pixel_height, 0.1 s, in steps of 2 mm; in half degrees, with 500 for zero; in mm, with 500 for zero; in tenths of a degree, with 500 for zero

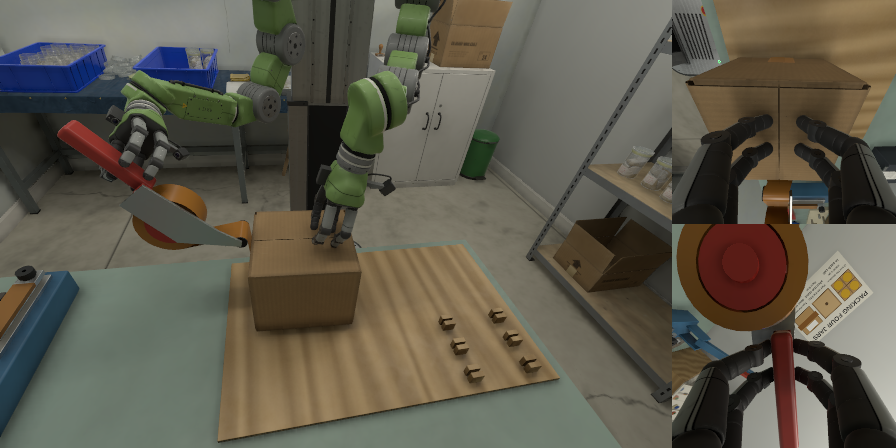R -299 271 439, 27 16 -95, 73 -67 10, 15, tips 18 -17 145, 18 15 145, -18 16 146, -18 -15 146. L 7 397 471, -25 97 -4, 13 0 -99, 25, tips 18 21 146, 18 -20 146, -18 -21 147, -18 21 147. Base. Camera 1365, 4 62 78, 100 -7 0

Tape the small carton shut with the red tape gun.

R144157560498500517486t500527486i500467480m500464479r500535479 L324234480500500501509t500502501i500494503m500499500r500501500 B500500500
